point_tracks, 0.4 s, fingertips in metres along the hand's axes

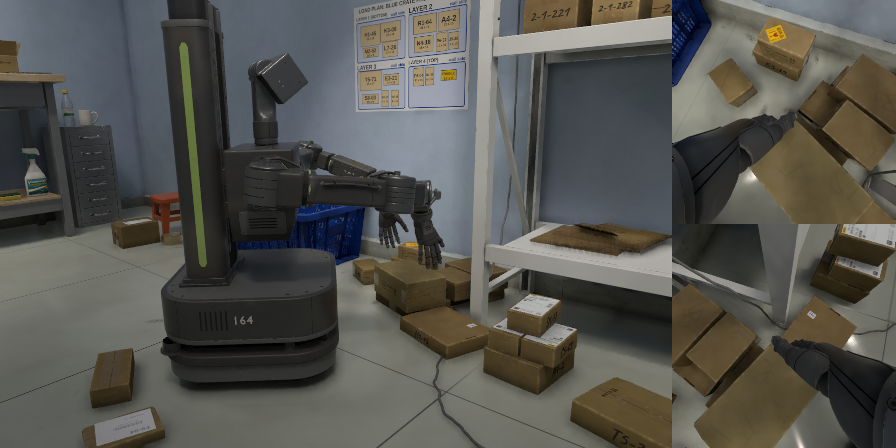R 275 68 1581, -14 50 85, 44 80 -40, 31, tips 58 73 73, 27 113 89, 5 121 94, -18 114 89, -39 96 78. L 222 40 1709, 41 79 -46, 8 -53 -84, 31, tips 58 -73 73, 27 -113 88, 5 -121 93, -18 -114 89, -39 -96 78. Base. Camera 673, -3 -97 -22
0: (433.4, 225.6, 1.479)
1: (417.6, 237.9, 1.591)
2: (425.8, 251.2, 1.571)
3 thumb: (0.058, 0.073, 0.073)
4 index: (0.027, 0.113, 0.089)
5 middle: (0.005, 0.121, 0.094)
6 ring: (-0.018, 0.114, 0.089)
7 little: (-0.039, 0.096, 0.078)
10: (384.0, 207.7, 1.765)
11: (401.2, 230.9, 1.688)
12: (398.4, 238.6, 1.731)
13 thumb: (0.058, -0.073, 0.073)
14 index: (0.027, -0.113, 0.088)
15 middle: (0.005, -0.121, 0.093)
16 ring: (-0.018, -0.114, 0.089)
17 little: (-0.039, -0.096, 0.078)
base: (0.000, 0.000, 0.000)

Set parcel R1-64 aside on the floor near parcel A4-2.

0: (433.3, 228.0, 1.480)
1: (417.6, 240.2, 1.592)
2: (425.8, 253.4, 1.571)
5 middle: (0.005, 0.121, 0.093)
10: (383.8, 209.5, 1.766)
11: (401.0, 232.7, 1.689)
12: (398.2, 240.4, 1.733)
15 middle: (0.005, -0.122, 0.093)
16 ring: (-0.018, -0.115, 0.089)
